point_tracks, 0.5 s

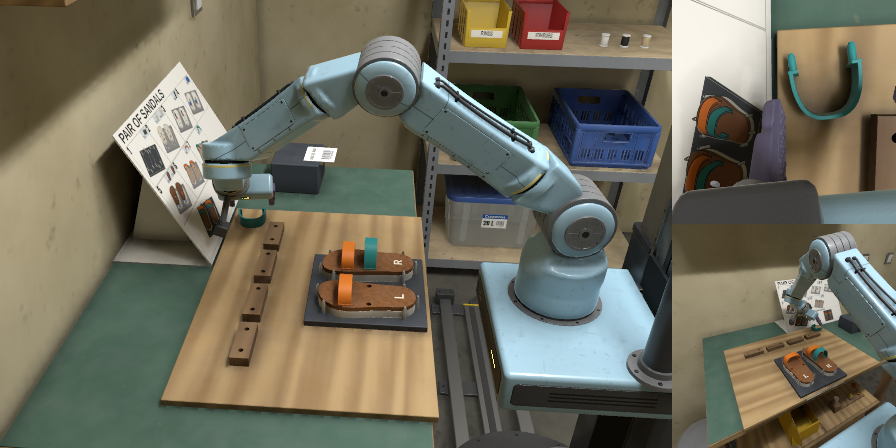R -205 -47 1321, -7 34 94, 99 -4 9, 68. Camera 718, 2 -86 -52
0: (229.1, 176.1, 1.208)
1: (211.8, 200.8, 1.317)
2: (255.7, 199.2, 1.325)

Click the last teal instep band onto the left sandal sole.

0: (229.4, 179.8, 1.211)
1: (212.3, 203.2, 1.321)
2: (256.0, 202.3, 1.328)
